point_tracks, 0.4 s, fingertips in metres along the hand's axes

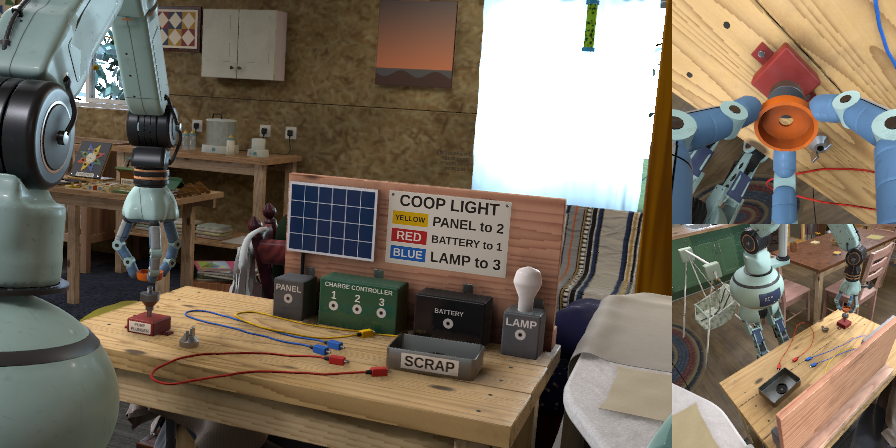R -323 82 1498, -5 99 15, 99 7 -13, 38, tips 0 -26 146, 25 14 145, -23 14 146. Base. Camera 431, 6 -99 -15
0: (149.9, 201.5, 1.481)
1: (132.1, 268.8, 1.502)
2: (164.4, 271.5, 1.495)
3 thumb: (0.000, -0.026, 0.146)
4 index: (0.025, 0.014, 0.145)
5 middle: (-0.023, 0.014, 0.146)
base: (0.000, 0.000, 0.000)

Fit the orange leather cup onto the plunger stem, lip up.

0: (149.4, 213.4, 1.484)
1: (135.8, 280.8, 1.504)
2: (160.0, 282.9, 1.499)
3 thumb: (0.000, -0.019, 0.144)
4 index: (0.016, 0.009, 0.142)
5 middle: (-0.013, 0.009, 0.142)
